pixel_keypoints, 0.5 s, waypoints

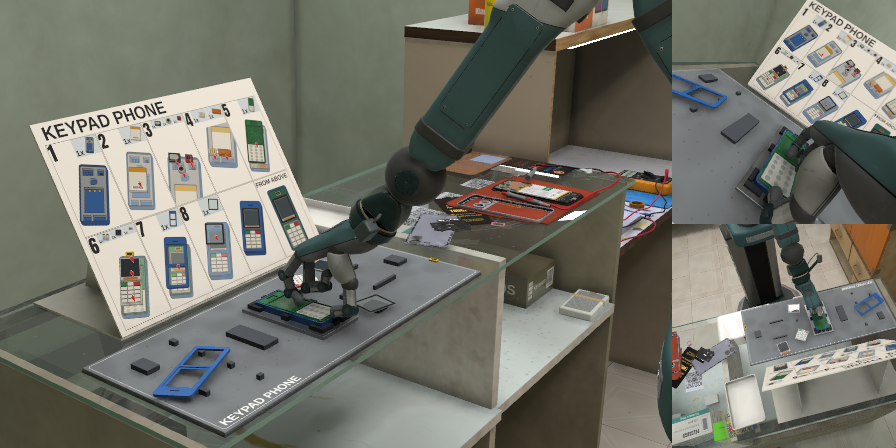R -27 119 1210, -12 97 20, -81 -21 55, 29, tips 16 16 107, 16 77 108, 7 43 65. Camera 534, -1 -94 -33

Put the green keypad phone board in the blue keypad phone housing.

R489498500497638497463621501t499493505i499504504m500500500
